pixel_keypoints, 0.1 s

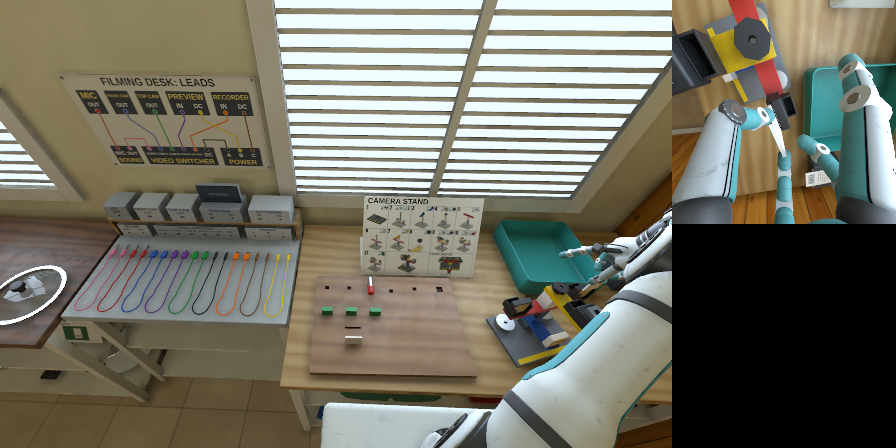R 726 142 811, -6 60 79, 85 -38 36, 44, tips 0 -31 146, 92 -30 145, 14 20 143, -19 28 147, -96 -31 143. Base. Camera 1720, 0 -70 -71

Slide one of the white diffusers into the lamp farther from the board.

R801543503757582505765572500t500509496i500500500m500500500r505488495l496499497 B500500500
